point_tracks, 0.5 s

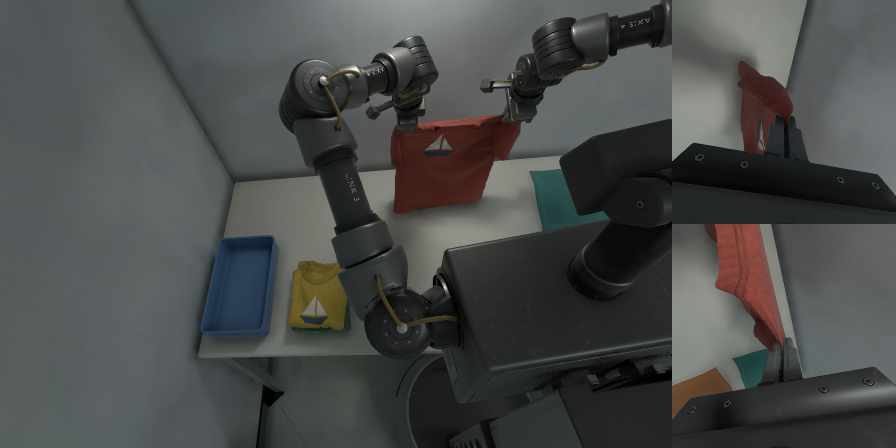R 446 -281 958, 13 17 98, -4 -98 18, 2. L 185 -264 991, 14 18 97, -4 -98 18, 4. Base. Camera 1074, -14 -55 -83
0: (522.9, 91.4, 0.841)
1: (506.6, 119.3, 0.956)
2: (505.5, 111.3, 0.960)
10: (405.6, 103.0, 0.874)
11: (403.1, 121.0, 0.993)
12: (403.7, 129.1, 0.989)
base: (0.000, 0.000, 0.000)

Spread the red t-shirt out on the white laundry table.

0: (523.0, 129.8, 0.857)
1: (507.1, 154.0, 0.971)
2: (506.0, 147.0, 0.975)
10: (407.6, 140.3, 0.890)
11: (404.8, 155.1, 1.009)
12: (405.6, 163.7, 1.003)
